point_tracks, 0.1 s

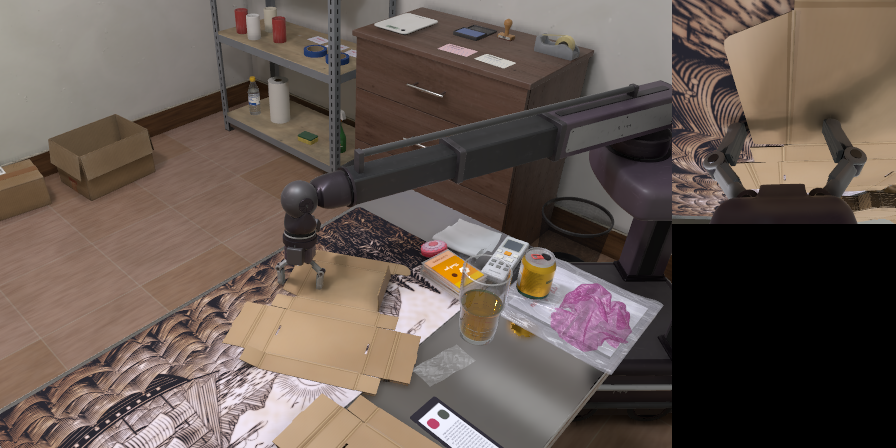R -74 128 1276, -1 90 43, 97 11 -20, 70. Camera 844, 0 -82 -58
0: (298.9, 232.9, 1.225)
1: (279.0, 281.7, 1.285)
2: (320.4, 287.3, 1.267)

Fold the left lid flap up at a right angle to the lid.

0: (302.0, 231.0, 1.228)
1: (285.1, 281.2, 1.283)
2: (318.8, 285.8, 1.268)
